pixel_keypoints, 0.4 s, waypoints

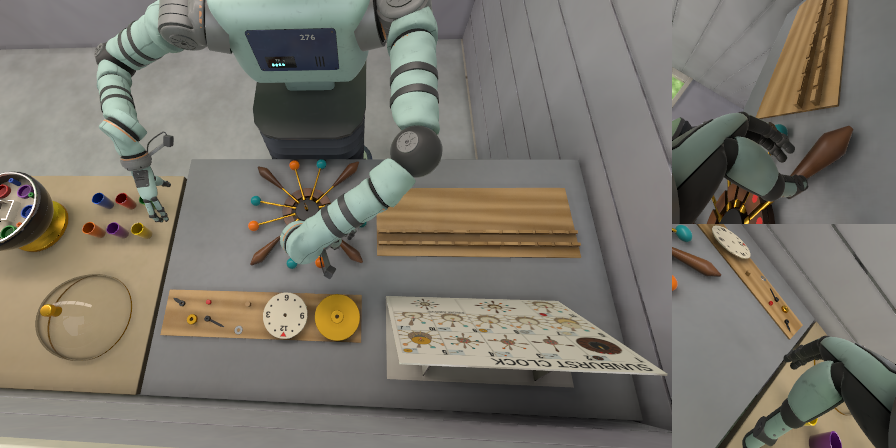R -448 -60 886, 5 35 93, 7 93 -36, 81, tips 13 -10 103, 18 89 104, 3 90 105. L 17 44 880, 6 36 93, -70 68 -22, 27, tips 13 -20 105, 20 -59 105, 5 -59 105. Base. Camera 1619, -6 -35 -93

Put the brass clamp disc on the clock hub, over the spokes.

R303432500 L503497490498533490512511492t500502500i500498500m500501499 B500500500
